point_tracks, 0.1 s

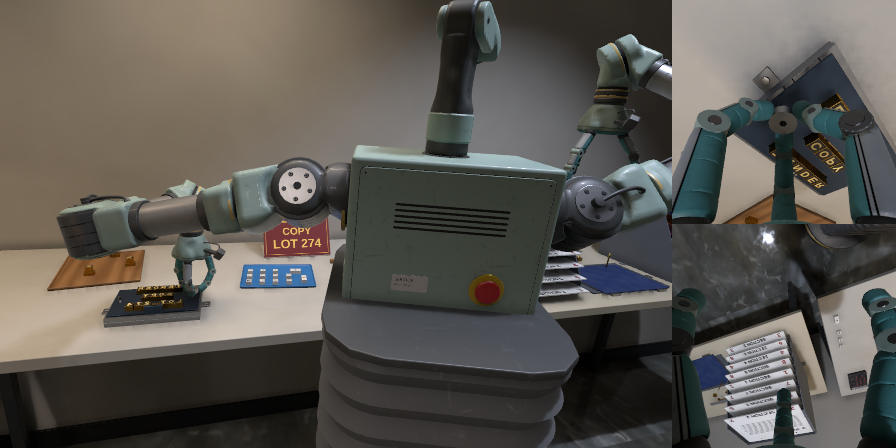R 566 -109 852, -6 96 29, -82 -21 54, 142, tips 0 -82 147, 71 41 147, -71 41 147. L -369 166 994, -7 95 29, 9 29 -95, 20, tips 0 17 146, 16 -9 146, -17 -9 146. Base. Camera 519, 6 -96 -29
0: (604.1, 118.0, 0.818)
1: (635.0, 179.5, 0.809)
2: (549.2, 168.9, 0.895)
3: (0.000, -0.082, 0.147)
4: (0.071, 0.041, 0.147)
5: (-0.071, 0.041, 0.147)
10: (190.6, 243.6, 0.959)
11: (190.5, 290.7, 0.975)
12: (194.7, 283.6, 1.013)
13: (0.000, 0.017, 0.146)
14: (0.016, -0.009, 0.146)
15: (-0.017, -0.009, 0.146)
base: (0.000, 0.000, 0.000)

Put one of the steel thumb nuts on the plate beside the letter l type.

0: (604.2, 118.0, 0.817)
1: (635.0, 179.5, 0.808)
2: (549.2, 168.8, 0.895)
10: (190.9, 244.6, 0.959)
11: (191.5, 290.4, 0.982)
12: (194.2, 285.8, 1.006)
13: (0.000, 0.008, 0.142)
14: (0.004, -0.004, 0.140)
15: (-0.005, -0.002, 0.140)
